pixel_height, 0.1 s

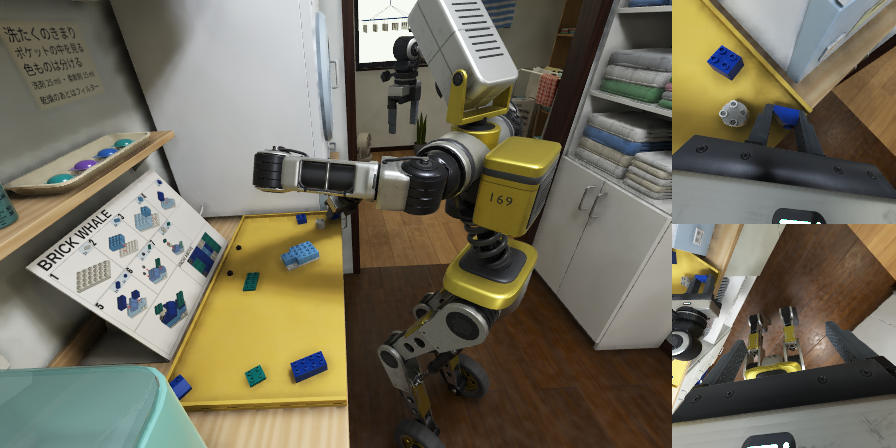R 193 281 1002, 0 100 0, 67 0 75, 110. L -39 536 916, -38 77 52, 80 0 59, 31. Base. Camera 571, -3 53 84, 100 6 0

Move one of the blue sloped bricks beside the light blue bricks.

R402124290 L333209046500500500469 B500500500
